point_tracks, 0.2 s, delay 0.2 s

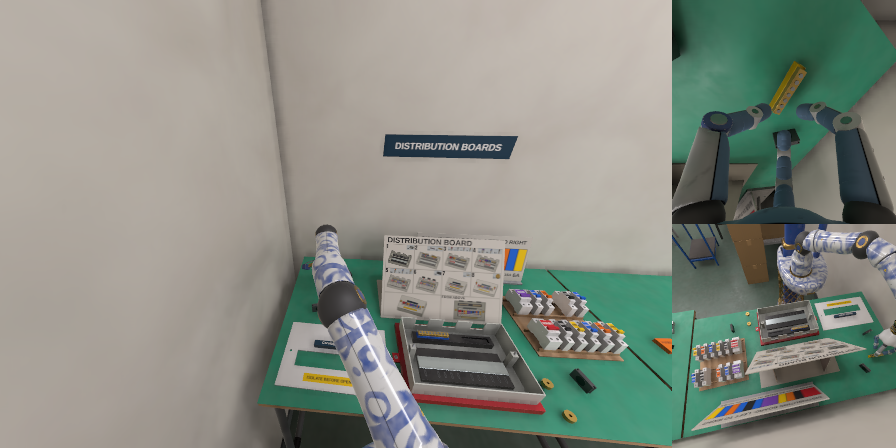R -26 206 927, 2 67 74, 12 -74 66, 33, tips 0 -25 146, 21 13 146, -21 12 146. Base. Camera 719, 0 -86 -51
0: (327.4, 256.8, 0.838)
1: (327.9, 278.8, 0.910)
2: (329.6, 267.4, 0.945)
3: (0.000, -0.025, 0.146)
4: (0.021, 0.013, 0.146)
5: (-0.021, 0.012, 0.146)
base: (0.000, 0.000, 0.000)

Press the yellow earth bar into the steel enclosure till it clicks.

0: (326.1, 257.7, 0.851)
1: (326.9, 278.5, 0.926)
2: (328.6, 266.9, 0.960)
